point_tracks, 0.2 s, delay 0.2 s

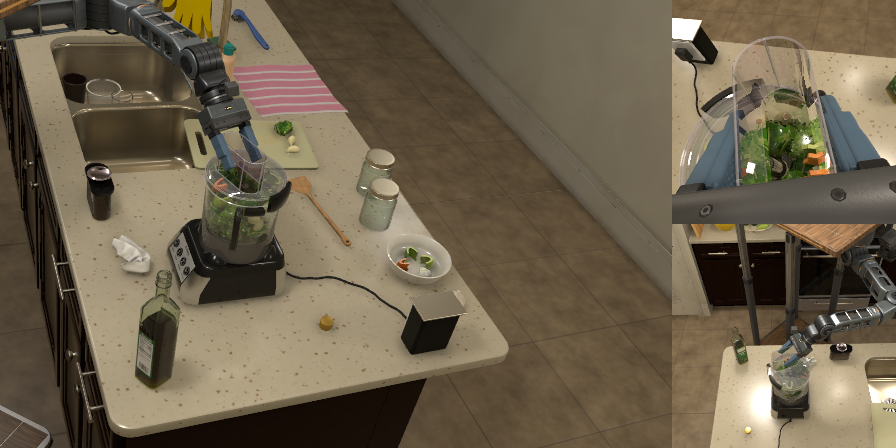R -198 -135 1741, 38 93 1, -71 30 -63, 61. Camera 1355, 21 -76 -61
0: (219.1, 105.6, 1.739)
1: (255.7, 153.9, 1.766)
2: (225.5, 163.6, 1.715)

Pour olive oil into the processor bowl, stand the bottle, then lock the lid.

0: (220.8, 105.5, 1.744)
1: (254.1, 155.2, 1.764)
2: (226.7, 162.7, 1.722)
